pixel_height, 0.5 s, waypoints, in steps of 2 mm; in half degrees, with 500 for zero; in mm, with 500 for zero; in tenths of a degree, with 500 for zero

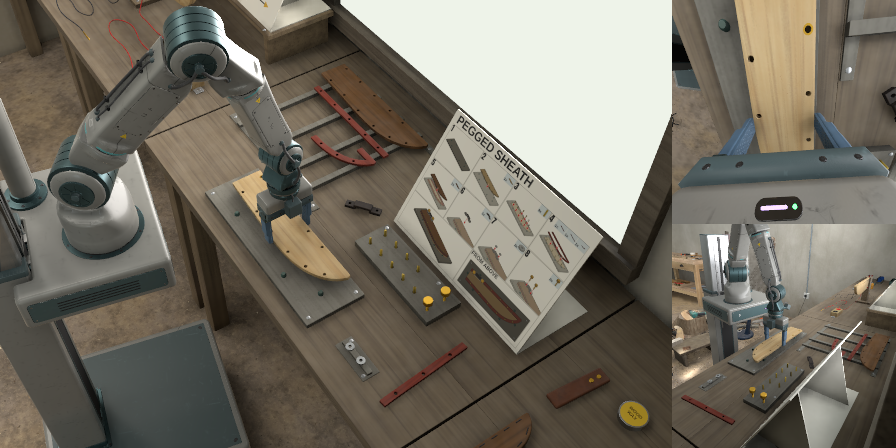R -116 1343 1173, 1 100 0, 83 -1 55, 84. Base. Camera 2190, -1 75 66, 100 1 0

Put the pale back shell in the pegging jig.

R282230421501501501490 B500500500
